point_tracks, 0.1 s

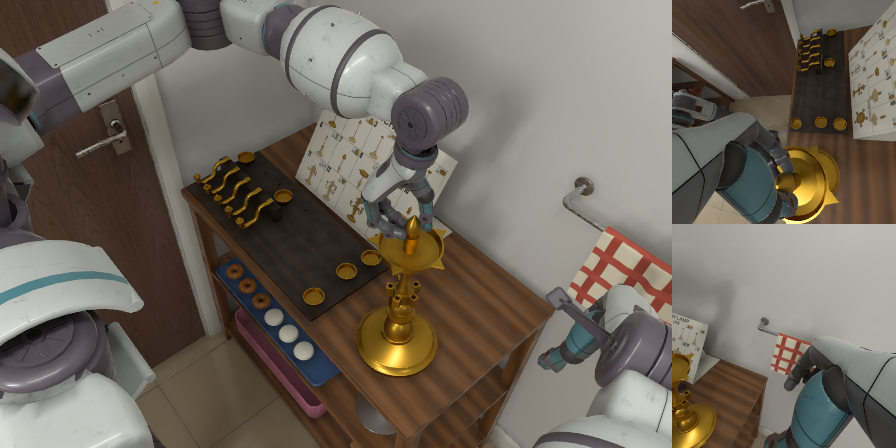R 311 154 772, -24 43 87, 74 -50 45, 43, tips 21 15 153, 22 101 155, 9 55 93. L 131 1 998, 43 69 58, 86 -14 -48, 24, tips 22 -36 153, 34 -80 154, 9 -80 154. Base. Camera 1117, 0 -67 -74
0: (629.3, 311.3, 0.668)
1: (554.9, 352.6, 0.758)
2: (581.1, 324.8, 0.786)
3: (0.021, 0.015, 0.153)
4: (0.022, 0.101, 0.155)
5: (0.009, 0.055, 0.093)
10: (384.3, 171.7, 0.929)
11: (423.0, 221.6, 0.988)
12: (399.5, 225.2, 1.009)
13: (0.022, -0.036, 0.153)
14: (0.034, -0.080, 0.154)
15: (0.009, -0.080, 0.154)
base: (0.000, 0.000, 0.000)

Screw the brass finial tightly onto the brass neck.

0: (629.1, 310.8, 0.668)
1: (554.8, 352.0, 0.758)
2: (580.8, 324.5, 0.786)
3: (0.022, 0.015, 0.153)
4: (0.022, 0.102, 0.155)
5: (0.009, 0.055, 0.092)
10: (384.1, 171.4, 0.930)
11: (418.9, 222.0, 0.992)
12: (403.3, 224.2, 1.006)
13: (0.022, -0.045, 0.150)
14: (0.033, -0.075, 0.153)
15: (0.009, -0.076, 0.152)
